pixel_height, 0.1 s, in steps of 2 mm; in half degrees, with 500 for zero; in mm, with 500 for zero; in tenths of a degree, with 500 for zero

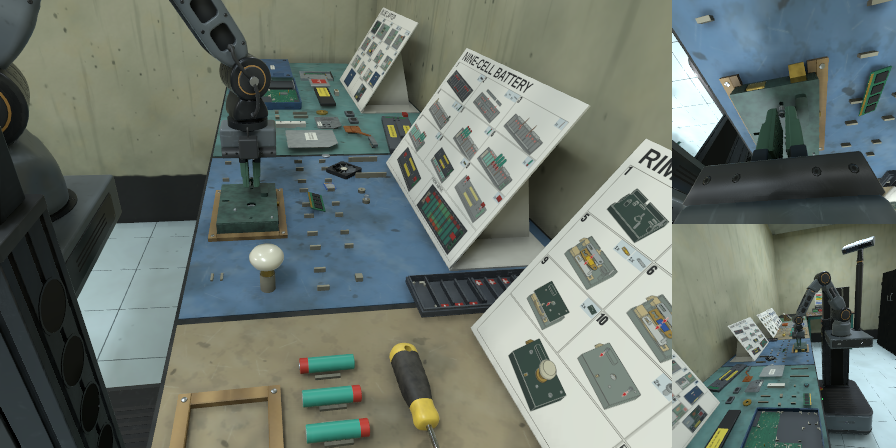R -145 366 774, 0 100 1, 99 0 15, 8. Base. Camera 1225, 2 51 86, 100 -4 0

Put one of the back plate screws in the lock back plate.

R250178428500500500492 B500500500
